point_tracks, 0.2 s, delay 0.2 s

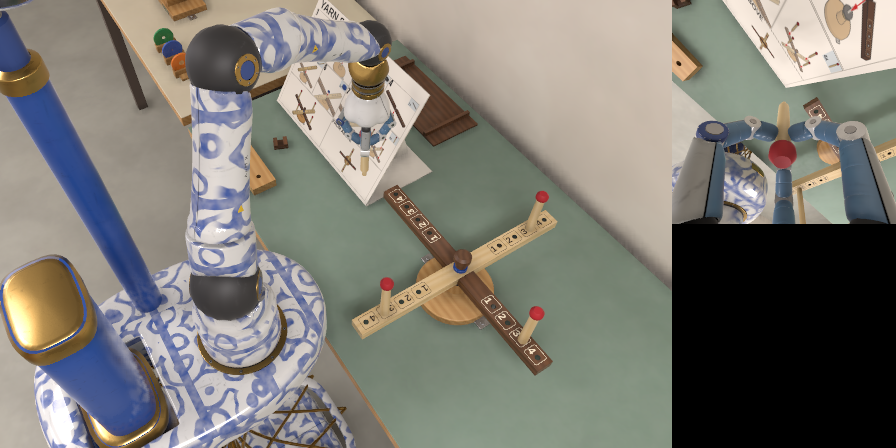R 60 -158 1221, 1 59 81, 83 44 -33, 11, tips 0 -16 132, 12 7 132, -10 5 132. Base. Camera 1103, -2 -59 -81
0: (366.4, 100.5, 1.124)
1: (358.0, 141.9, 1.226)
2: (371.1, 148.1, 1.215)
3: (0.000, -0.016, 0.132)
4: (0.012, 0.007, 0.132)
5: (-0.010, 0.005, 0.132)
base: (0.000, 0.000, 0.000)

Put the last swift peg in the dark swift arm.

0: (409.0, 116.8, 1.086)
1: (399.4, 159.5, 1.186)
2: (408.3, 163.7, 1.179)
3: (0.000, -0.012, 0.129)
4: (0.006, 0.003, 0.128)
5: (-0.004, 0.003, 0.128)
